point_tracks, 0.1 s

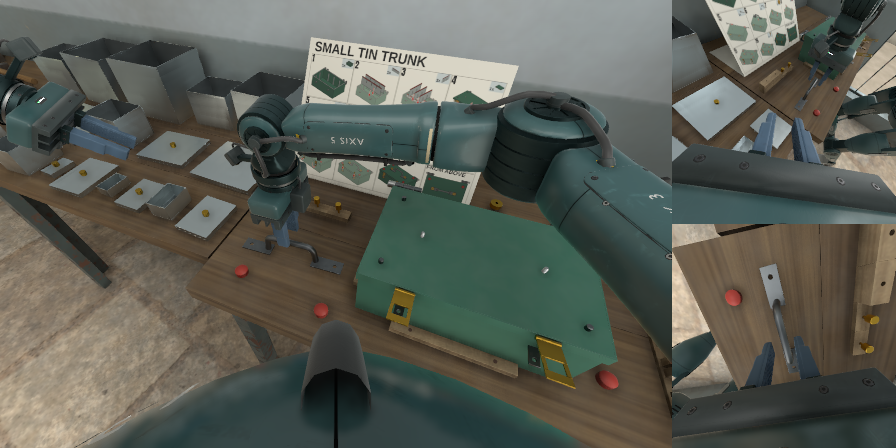R -86 15 539, 0 67 74, 32 -70 63, 29. L -351 -129 499, 82 32 48, 9 74 -66, 24. Base. Head 0 48. Camera 1283, 0 -67 -74
0: (277.4, 179.0, 0.450)
1: (281.1, 241.3, 0.523)
2: (292.5, 221.7, 0.554)
10: (28.2, 108.3, 0.442)
11: (117.6, 152.6, 0.485)
12: (127.4, 137.6, 0.514)
base: (0.000, 0.000, 0.000)
head: (0.000, 0.839)

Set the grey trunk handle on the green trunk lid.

0: (278.9, 187.1, 0.461)
1: (282.3, 247.0, 0.535)
2: (293.4, 227.4, 0.566)
10: (28.3, 108.3, 0.442)
11: (117.5, 152.6, 0.485)
12: (127.4, 137.6, 0.514)
head: (0.001, 0.839)
